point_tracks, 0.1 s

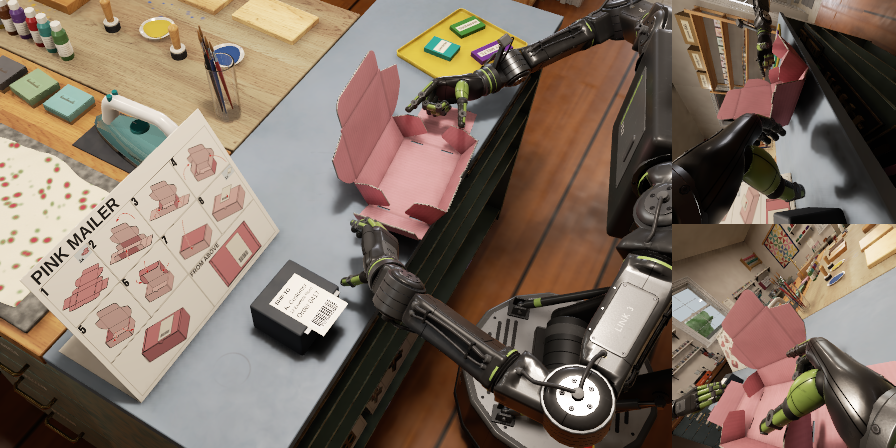R 209 -230 1441, -43 80 -43, -90 -32 30, 72, tips 15 -13 123, 15 104 124, 6 43 74, -10 40 66, -21 39 60. L 38 64 1250, -56 17 81, -38 82 -43, 80, tips 15 1 125, 21 -94 126, 4 -95 125, -13 -95 121, -27 -95 107. Base. Camera 1955, -1 -61 -79
0: (454.2, 74.2, 1.492)
1: (454.7, 120.2, 1.427)
2: (413.9, 108.3, 1.454)
3: (0.015, -0.013, 0.123)
4: (0.015, 0.104, 0.124)
5: (0.006, 0.043, 0.074)
6: (-0.010, 0.040, 0.066)
7: (-0.021, 0.039, 0.060)
10: (397.3, 248.9, 1.153)
11: (345.4, 281.2, 1.228)
12: (365.5, 235.2, 1.271)
13: (0.015, 0.001, 0.125)
14: (0.021, -0.094, 0.126)
15: (0.004, -0.095, 0.125)
16: (-0.013, -0.095, 0.121)
17: (-0.027, -0.095, 0.107)
base: (0.000, 0.000, 0.000)

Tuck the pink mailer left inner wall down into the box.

0: (455.2, 74.1, 1.490)
1: (455.7, 120.2, 1.426)
2: (414.9, 108.2, 1.453)
4: (0.015, 0.105, 0.124)
6: (-0.010, 0.040, 0.067)
7: (-0.021, 0.038, 0.060)
10: (397.8, 248.1, 1.153)
11: (345.9, 280.5, 1.228)
12: (366.0, 234.4, 1.272)
14: (0.021, -0.095, 0.126)
17: (-0.028, -0.096, 0.107)
